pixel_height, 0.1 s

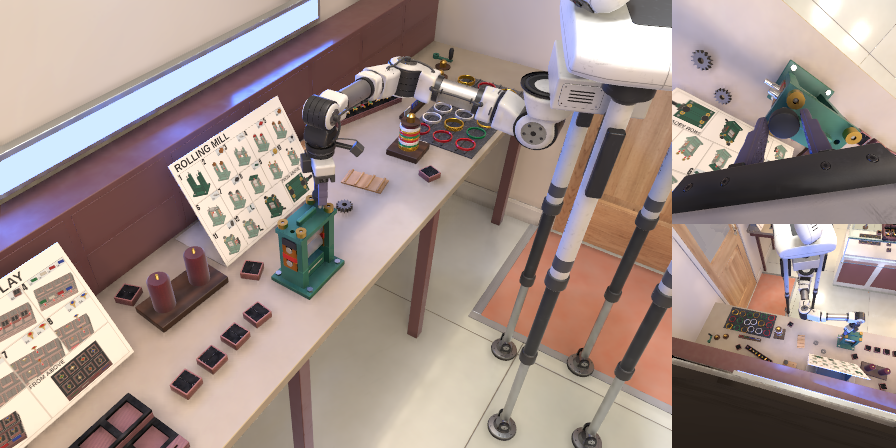R -37 886 1117, -2 100 1, 21 1 -98, 43. Base. Camera 1110, 0 66 75, 100 0 0

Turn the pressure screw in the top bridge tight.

R319193223501475500492 B500500500
